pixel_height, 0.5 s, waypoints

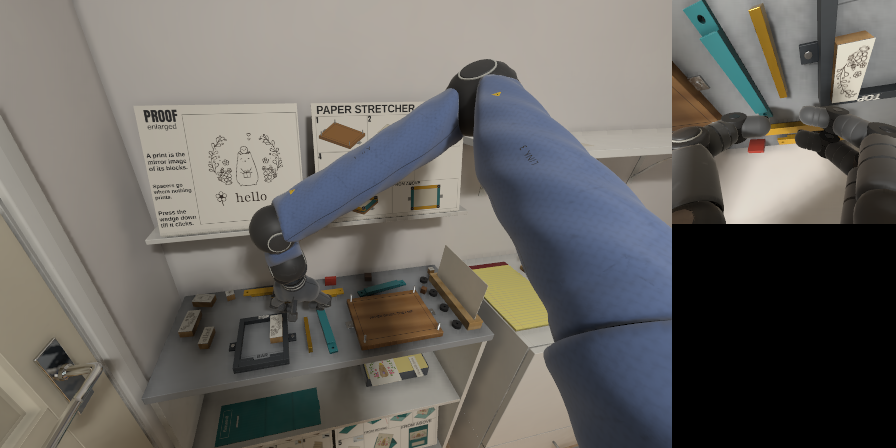R -94 568 568, 3 90 44, -100 -1 8, 28, tips 0 -26 158, 15 25 160, -15 24 160. Base. Head -16 28. Camera 643, 0 47 88, 100 0 0

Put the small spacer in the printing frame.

R361289080497529500499t500500501i500499500m500501500 B500500500
